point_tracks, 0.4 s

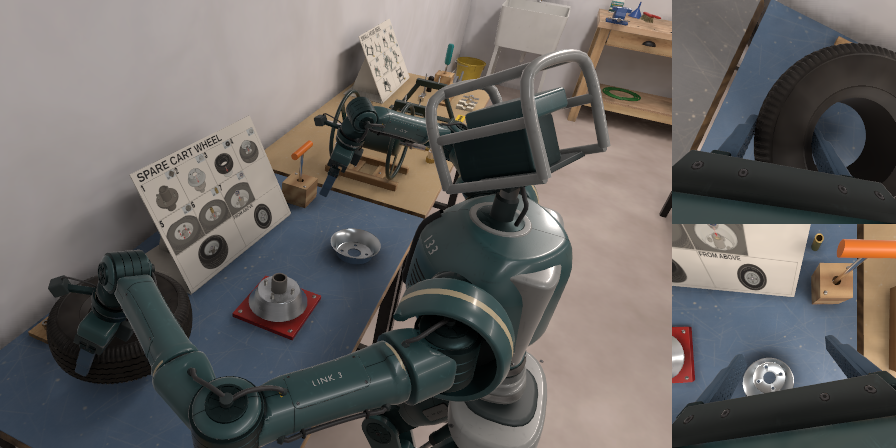R -15 -120 1344, -36 64 68, 22 -64 73, 110. L -414 219 903, -46 71 54, 19 -52 84, 71. Base. Camera 844, 10 -82 -56
0: (346.5, 141.6, 1.263)
1: (323.2, 191.7, 1.297)
2: (334.9, 162.4, 1.392)
10: (111.4, 306.5, 0.839)
11: (110.1, 331.6, 0.941)
12: (80.2, 369.3, 0.865)
base: (0.000, 0.000, 0.000)

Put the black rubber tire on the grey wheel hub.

0: (346.9, 141.6, 1.263)
1: (323.5, 191.7, 1.297)
2: (335.2, 162.4, 1.392)
10: (153.5, 273.5, 0.853)
11: (152.6, 300.8, 0.958)
12: (123.3, 329.9, 0.894)
